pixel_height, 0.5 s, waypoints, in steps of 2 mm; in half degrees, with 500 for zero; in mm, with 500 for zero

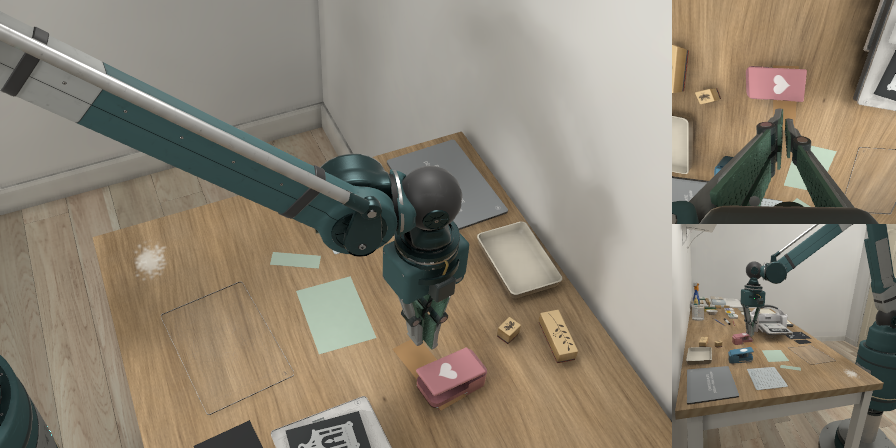R 102 1106 757, 0 100 0, -86 0 -51, 4. Camera 1952, -2 75 66, 100 3 0

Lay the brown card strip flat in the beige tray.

R418340407500501501556
